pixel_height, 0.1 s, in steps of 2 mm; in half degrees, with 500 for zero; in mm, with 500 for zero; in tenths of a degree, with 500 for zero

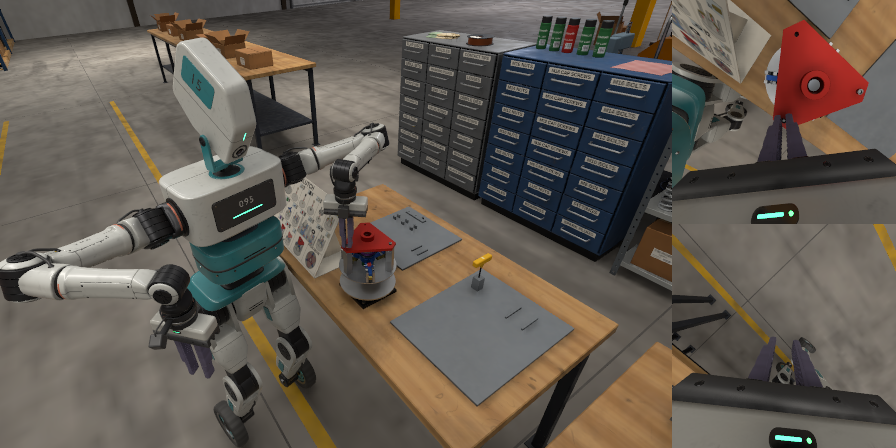R -343 761 563, 0 100 0, -96 0 27, 30. L 0 765 1027, 0 100 0, 98 0 -20, 9. Base. Camera 1789, -3 56 83, 100 5 0

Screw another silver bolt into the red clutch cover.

R200368514 L346242512500500500510 B500500500
